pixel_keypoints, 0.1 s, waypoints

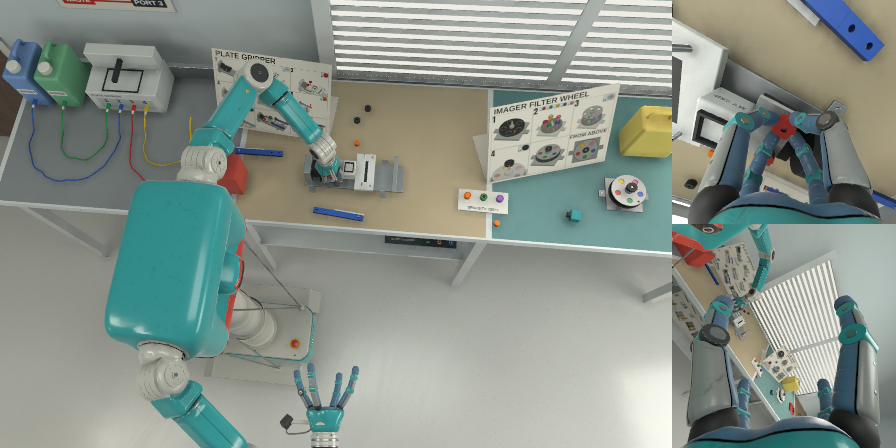R -23 336 1245, 1 -92 40, 91 -16 -39, 126, tips 0 -73 123, 72 0 123, 0 72 123, -72 0 123. L -17 -171 1918, 12 32 94, -37 89 -26, 19, tips 0 17 123, 17 0 123, 0 -16 122, -16 0 122. Base. Camera 1814, -6 -33 -94

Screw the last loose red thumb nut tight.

R488805500 L489403500493430501495421499t500496498i493500497m500506497r506500498 B501500500
